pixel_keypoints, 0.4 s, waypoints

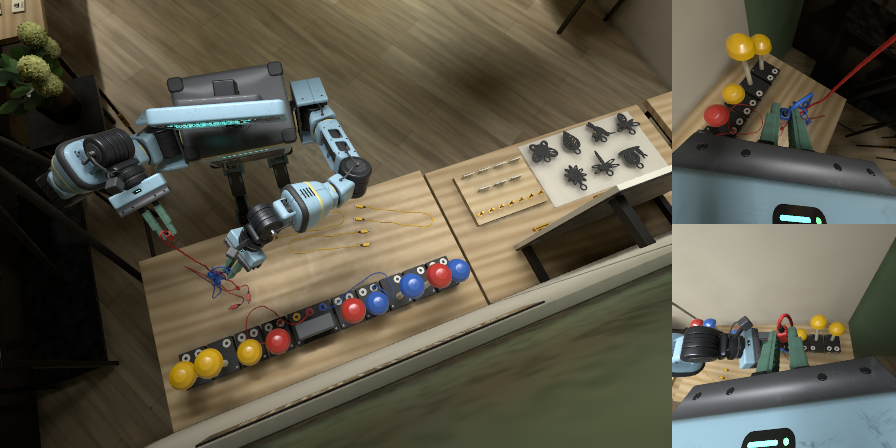R -377 19 827, 45 85 28, -83 51 -23, 13. L -295 131 1026, -57 67 48, -65 -72 24, 13. Base. Camera 2208, 5 -35 -94

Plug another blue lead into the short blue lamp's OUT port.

R300441500335508498328515502 L413527500391565498396572501 B500500500
